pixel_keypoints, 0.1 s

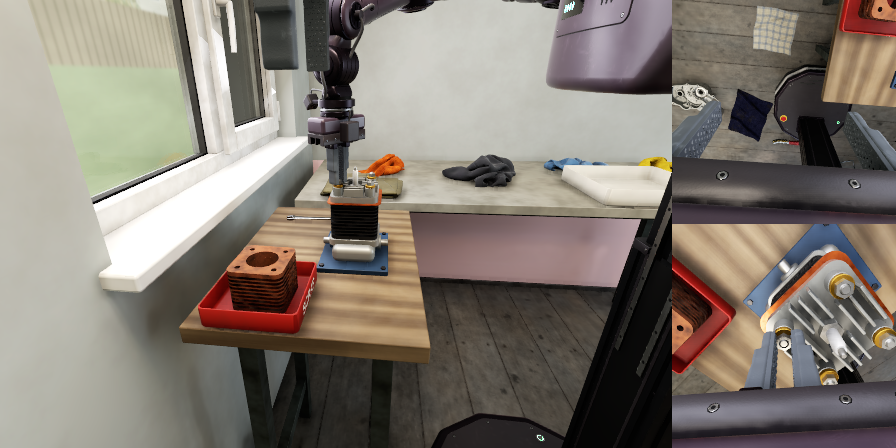R 4 -95 703, 2 92 40, 74 -28 61, 12. L -25 -130 261, 2 92 40, 14 -40 91, 110. Base. Camera 383, -2 -92 -40

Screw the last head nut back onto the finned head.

R500339500496431511506429489 L454068499 B500500500
